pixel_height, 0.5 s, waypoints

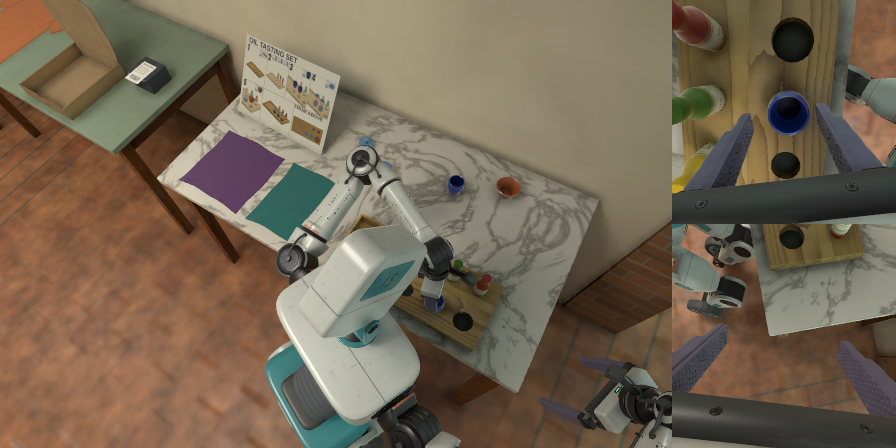R 454 1026 144, -26 91 33, 78 0 63, 128. L 212 1147 398, 14 99 -5, -37 0 -93, 73. Base. Camera 1246, -6 87 48, 100 6 0

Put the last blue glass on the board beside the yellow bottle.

R566382220 L447248198500478494509 B500500500
